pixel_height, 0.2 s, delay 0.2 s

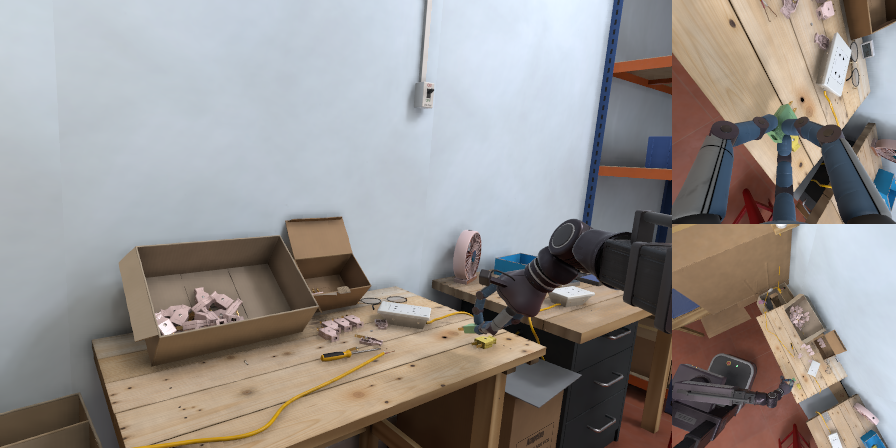R 306 317 822, -41 76 50, 41 -33 85, 10, tips 0 -17 145, 5 3 144, -14 9 146. Camera 392, 1 16 99, 100 -5 0

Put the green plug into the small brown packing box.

R433297104517500509490t500507498i500501500m508490494
